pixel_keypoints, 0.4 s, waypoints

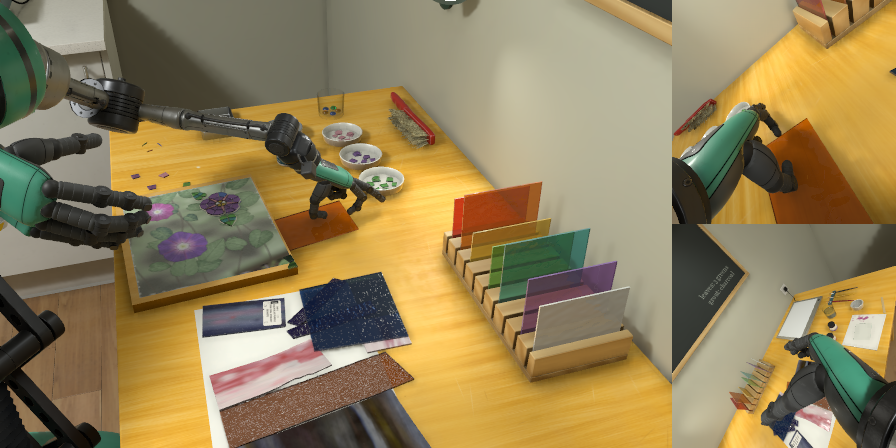R -229 -52 720, 73 -12 68, 58 64 -51, 96, tips 15 -12 123, 21 106 124, 4 106 125, -13 107 122, -28 104 102. L 0 -14 1425, -2 84 55, -94 17 -29, 80, tips 16 -21 106, 16 -78 109, 4 -153 102, -10 -40 66, -21 -39 59. Camera 816, -2 -82 -57

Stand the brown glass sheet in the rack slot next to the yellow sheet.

R156437499255374499302475499 L497398490474483491517472490t501500500i500506499m500500500r500499499l500500499
